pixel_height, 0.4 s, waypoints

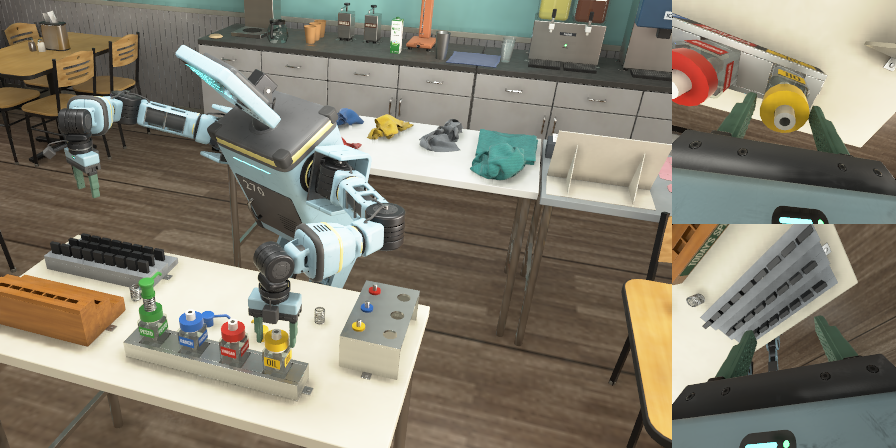R -710 797 1602, 0 100 0, -74 0 67, 75. L -114 910 1080, 0 100 0, 98 0 -20, 67. Base. Camera 1049, 1 49 87, 100 -3 0

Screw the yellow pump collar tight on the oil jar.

R087188252 L275338139500500500482 B500500500
